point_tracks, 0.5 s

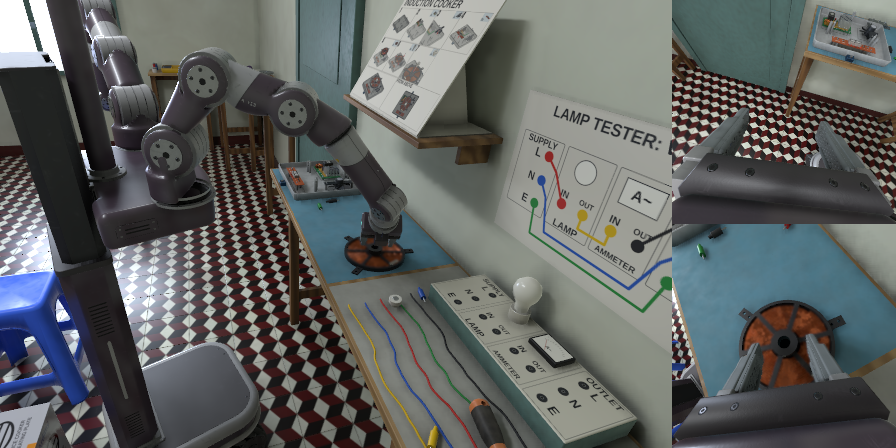R 108 42 1053, -1 39 92, 100 6 -1, 61. L -604 -315 1456, 65 44 62, 42 47 -77, 94. Base. Camera 603, 5 -87 -49
0: (381.4, 221.1, 0.943)
1: (360.7, 238.0, 1.054)
2: (391.3, 239.7, 1.053)
10: (138.4, 117.0, 1.382)
11: (171.3, 141.8, 1.412)
12: (168.2, 132.3, 1.500)
base: (0.000, 0.000, 0.000)

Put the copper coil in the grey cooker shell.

0: (379.0, 226.3, 0.978)
1: (359.4, 242.1, 1.089)
2: (388.9, 243.7, 1.088)
10: (138.5, 117.0, 1.382)
11: (171.4, 141.8, 1.412)
12: (168.3, 132.3, 1.501)
